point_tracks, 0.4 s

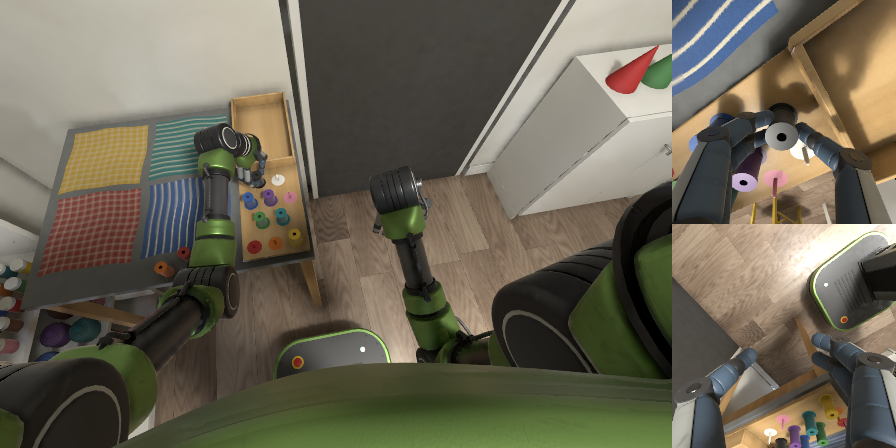R 127 -21 761, 0 44 90, -33 85 -41, 60, tips 0 -39 145, 12 38 146, -12 38 146. L -241 -147 918, 0 44 90, 46 -80 39, 22, tips 0 20 145, 12 -19 147, -12 -20 146. Base. Camera 808, 0 -44 -90
0: (393.1, 189.3, 0.653)
1: (389.0, 202.0, 0.777)
2: (380.8, 228.2, 0.744)
3: (0.000, -0.039, 0.145)
4: (0.012, 0.038, 0.146)
5: (-0.012, 0.038, 0.146)
10: (245.8, 149.4, 0.811)
11: (260.2, 170.3, 0.926)
12: (252.5, 180.3, 0.910)
13: (0.000, 0.020, 0.145)
14: (0.012, -0.019, 0.147)
15: (-0.012, -0.020, 0.146)
base: (0.000, 0.000, 0.000)

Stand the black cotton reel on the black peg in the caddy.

0: (393.1, 189.2, 0.653)
1: (389.0, 201.8, 0.778)
2: (380.7, 228.3, 0.744)
3: (0.000, -0.040, 0.145)
4: (0.012, 0.039, 0.146)
5: (-0.012, 0.039, 0.146)
10: (245.7, 149.3, 0.811)
11: (260.5, 169.7, 0.928)
12: (252.0, 180.8, 0.909)
13: (0.000, 0.022, 0.145)
14: (0.012, -0.023, 0.147)
15: (-0.012, -0.023, 0.146)
